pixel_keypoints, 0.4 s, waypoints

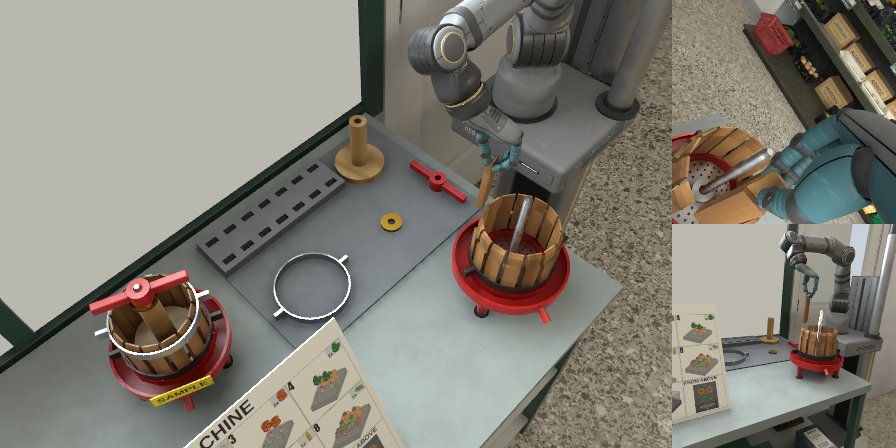R 248 -97 951, 6 59 80, 87 36 -33, 2, tips 13 31 104, 19 46 105, 6 45 105. Base. Camera 1024, -6 -59 -80

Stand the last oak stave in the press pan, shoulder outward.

R660377571646451561656455563t501510496i499496499m499494497 B500500500
